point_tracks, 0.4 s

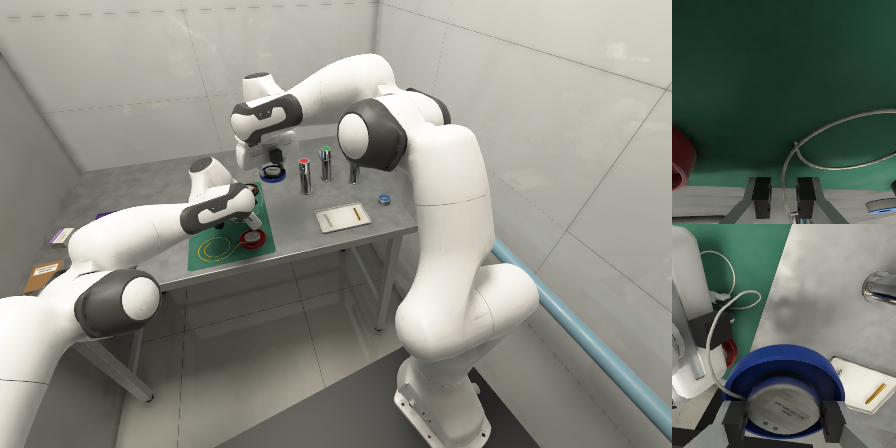R -207 -179 974, 0 74 68, 78 -42 46, 50. L -301 -26 1062, 25 49 83, -61 -59 53, 17. Camera 719, 0 -74 -67
0: (265.4, 132.8, 0.893)
1: (261.5, 171.4, 0.958)
2: (280.5, 164.0, 0.991)
10: (231.3, 196.4, 0.962)
11: (247.3, 212.6, 1.072)
12: (252.1, 218.6, 1.052)

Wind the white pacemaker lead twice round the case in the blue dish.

0: (265.5, 132.4, 0.893)
1: (263.3, 170.4, 0.960)
2: (279.0, 164.3, 0.987)
10: (232.2, 197.0, 0.963)
11: (248.1, 212.9, 1.074)
12: (252.9, 219.0, 1.054)
